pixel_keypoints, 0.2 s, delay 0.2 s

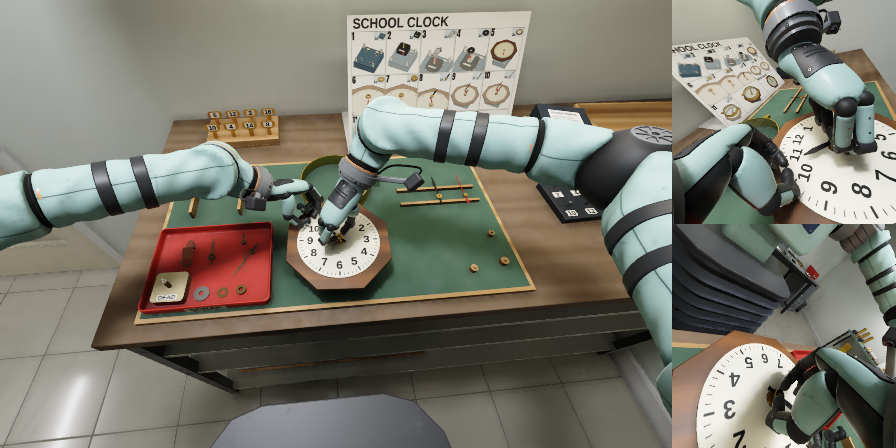R 3 24 531, -1 59 81, -74 54 -41, 4, tips 14 26 90, 15 48 91, 6 37 58. L -46 -5 565, 38 76 53, -64 63 -44, 0, tips 15 -31 90, 15 -48 91, 5 -37 62. Base. Head -5 46. Camera 521, 1 -58 -81

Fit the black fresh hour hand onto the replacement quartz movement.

R502451501505516496496519507t500504499i501496499m500500497 L446414501471502499480489503t499500501i499500500m500500501 B500500500
